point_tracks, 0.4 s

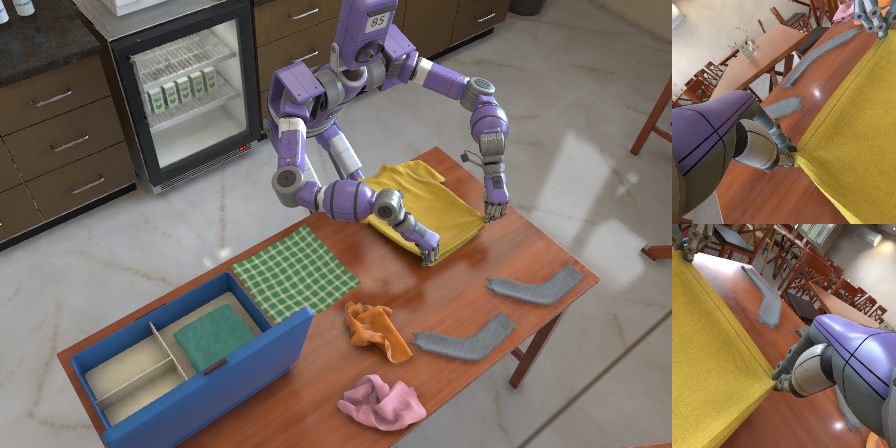R 264 95 1769, 12 69 71, 90 23 -37, 0, tips 12 44 124, 21 49 125, 1 50 126, -12 47 121. L 469 -21 1872, -1 76 64, -16 -64 75, 0, tips 15 -43 125, 23 -53 127, 5 -46 124, -12 -47 121. Base. Camera 1486, 3 -64 -77
0: (425.2, 227.2, 1.683)
1: (422.6, 254.7, 1.772)
2: (429.1, 256.4, 1.765)
3: (0.012, 0.044, 0.124)
4: (0.021, 0.049, 0.125)
5: (0.001, 0.050, 0.126)
6: (-0.012, 0.047, 0.121)
10: (494.2, 184.8, 1.795)
11: (486.2, 214.1, 1.880)
12: (488.4, 218.2, 1.865)
13: (0.015, -0.043, 0.125)
14: (0.023, -0.053, 0.127)
15: (0.005, -0.046, 0.124)
16: (-0.012, -0.047, 0.121)
base: (0.000, 0.000, 0.000)

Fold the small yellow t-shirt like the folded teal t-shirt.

0: (434.3, 241.7, 1.682)
1: (430.5, 268.5, 1.771)
2: (437.1, 270.7, 1.763)
3: (0.019, 0.075, 0.107)
4: (0.019, 0.030, 0.116)
5: (0.005, 0.040, 0.120)
10: (502.0, 199.0, 1.793)
11: (493.7, 227.2, 1.879)
12: (496.4, 231.4, 1.865)
13: (0.019, -0.077, 0.108)
14: (0.019, -0.031, 0.116)
15: (0.005, -0.039, 0.121)
